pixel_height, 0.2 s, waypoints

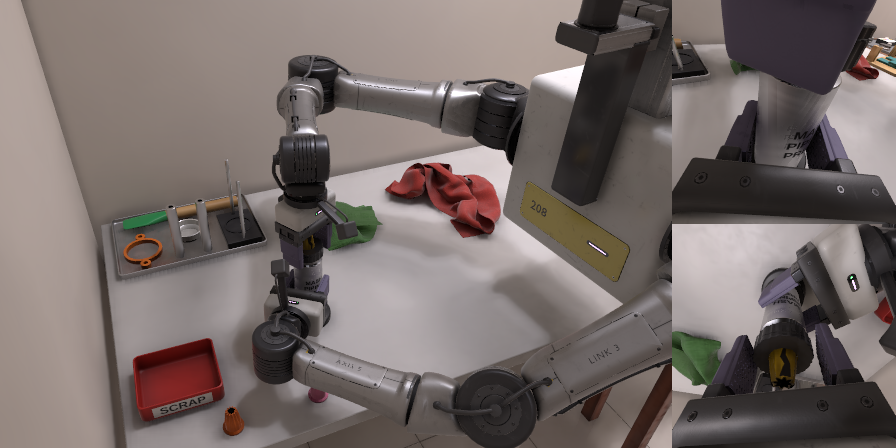R -46 581 734, 0 100 0, -62 0 -78, 61. L -45 663 735, 25 7 97, 97 0 -25, 49. Base. Camera 742, 0 58 81, 100 -1 0

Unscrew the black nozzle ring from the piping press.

R306247161500538500481 L307283080500500500489 B500500500
